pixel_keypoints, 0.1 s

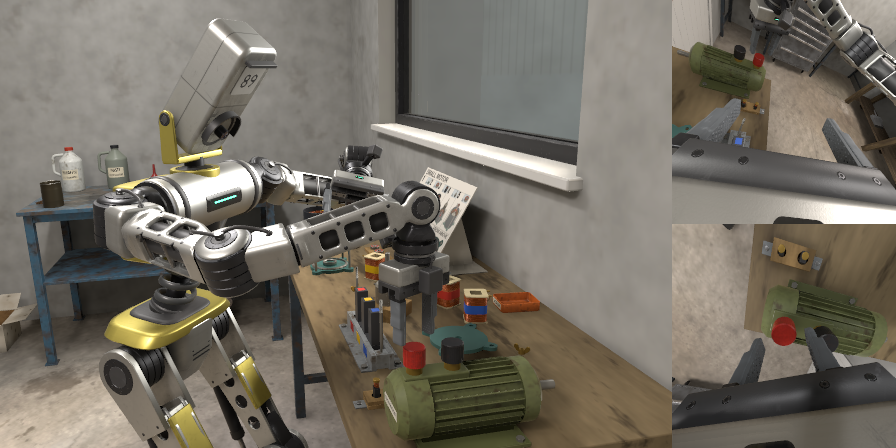R 124 171 922, 2 97 25, 79 -17 59, 54. L 40 -13 1188, -5 66 -75, -97 -20 -11, 110. Base. Camera 584, -3 -97 -24

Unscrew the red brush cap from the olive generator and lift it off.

R577551500555662516598654484 L520437500 B500500500
